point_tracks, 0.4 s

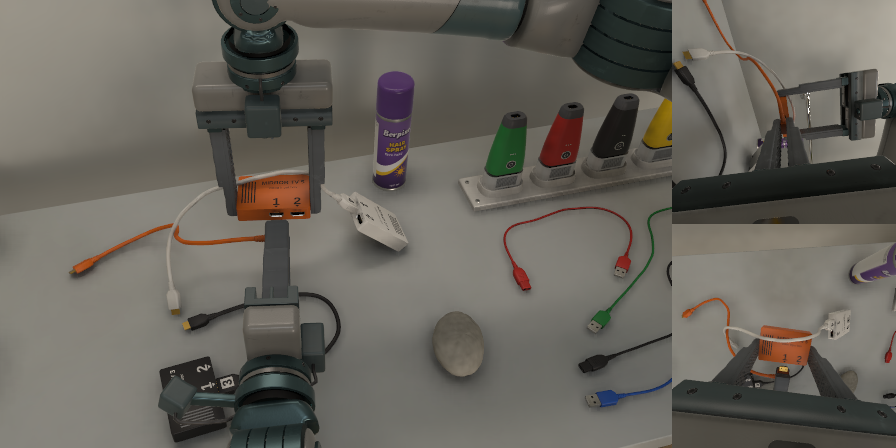R -69 -26 774, 0 70 72, 100 -3 3, 80. L -62 15 741, -5 -71 70, 0 -70 -71, 9. Camera 662, 0 -70 -72
0: (265.0, 110.8, 0.688)
1: (227.6, 200.3, 0.773)
2: (318.0, 197.7, 0.775)
10: (275.0, 330.4, 0.657)
11: (275.6, 227.7, 0.731)
12: (277.3, 246.8, 0.752)

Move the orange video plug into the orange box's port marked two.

0: (264.9, 110.9, 0.687)
1: (232.0, 200.2, 0.772)
2: (313.4, 197.8, 0.775)
10: (294.6, 328.7, 0.658)
11: (293.5, 229.3, 0.735)
12: (294.3, 242.2, 0.749)
